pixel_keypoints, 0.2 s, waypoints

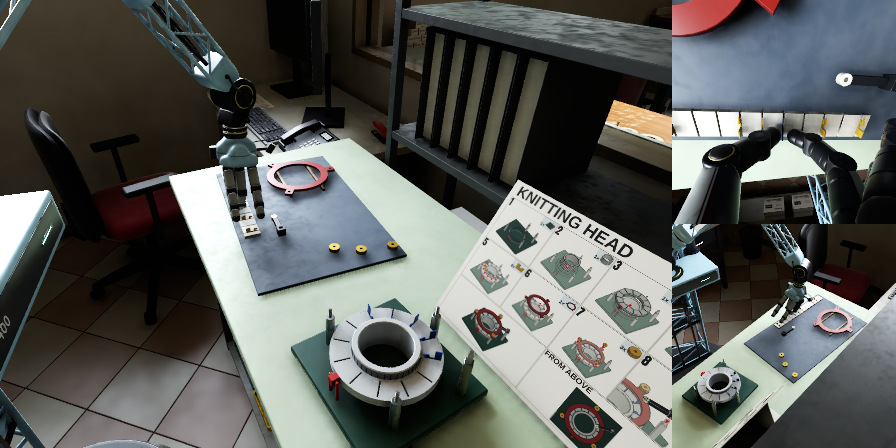R -262 -66 1126, -6 88 46, 38 45 -81, 8, tips 0 -17 176, 30 125 157, 0 14 178, -30 125 157. Base. Camera 632, 0 -82 -57

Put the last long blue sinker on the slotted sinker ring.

R400399500402460497404464503t500502500i500500500m500500499r500500500 B500500500
